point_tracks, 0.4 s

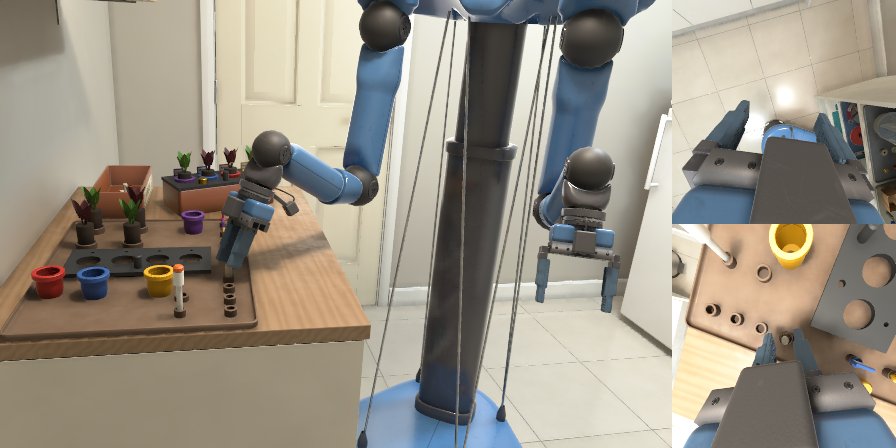R -204 66 1113, -37 93 2, -66 -28 69, 28. L 397 128 969, -14 99 -4, -97 -13 22, 94. Base. Camera 495, 5 -94 -33
0: (251.3, 199.3, 1.110)
1: (235.5, 261.5, 1.096)
2: (222.1, 253.5, 1.129)
10: (580.6, 228.3, 0.974)
11: (536.4, 294.0, 0.982)
12: (608.4, 304.5, 0.957)
base: (0.000, 0.000, 0.000)

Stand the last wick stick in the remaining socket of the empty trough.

0: (251.2, 206.9, 1.115)
1: (235.4, 268.9, 1.101)
2: (222.0, 260.7, 1.134)
